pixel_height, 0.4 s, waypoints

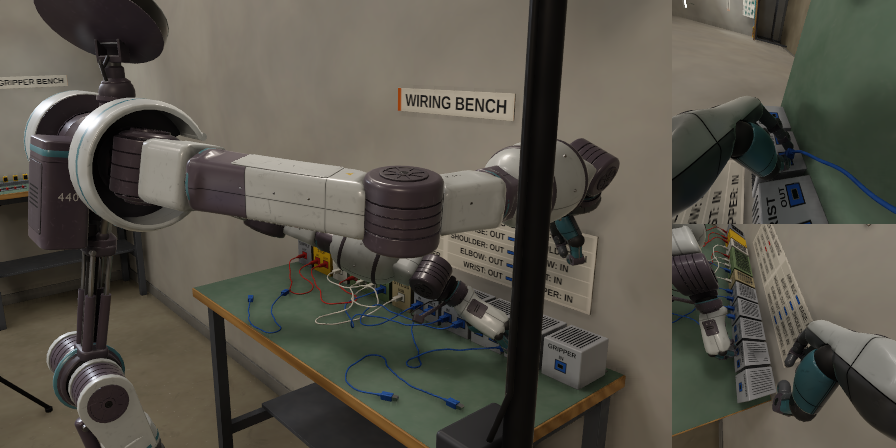R 486 432 1232, 20 98 -1, 4 0 100, 14, tips 24 34 133, 26 83 136, 9 55 93. L 399 686 1359, 57 72 40, -60 3 80, 0, tips 17 -44 152, 33 -68 154, 9 -56 79. Base. Camera 739, 0 27 96, 100 2 0

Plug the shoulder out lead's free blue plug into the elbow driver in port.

R570261304500499500499t500499500i499499500m500500500 L509342049500500499501t507474491i497522489m500500500 B501500500
